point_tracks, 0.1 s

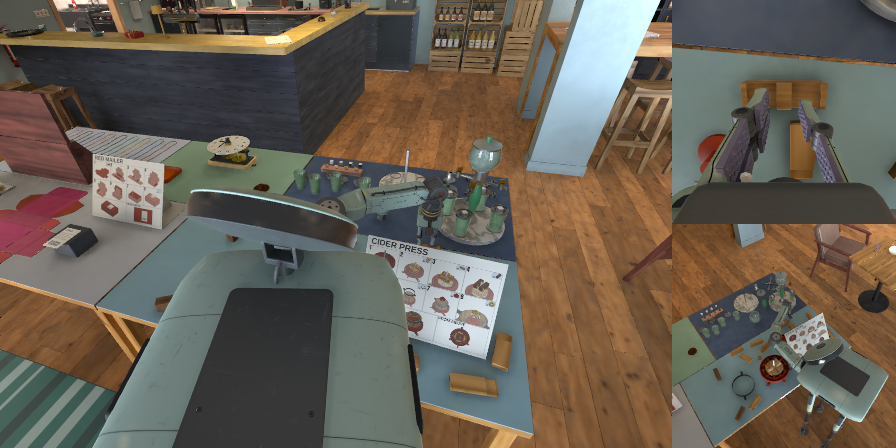R 336 58 1315, 8 68 73, 97 12 -21, 32. Base. Camera 952, -4 -79 -62
0: (429.0, 216.2, 1.228)
1: (418.1, 237.8, 1.320)
2: (432.4, 239.5, 1.309)
base: (0.000, 0.000, 0.000)

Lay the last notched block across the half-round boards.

0: (428.3, 220.5, 1.239)
1: (417.5, 241.6, 1.332)
2: (431.8, 243.4, 1.321)
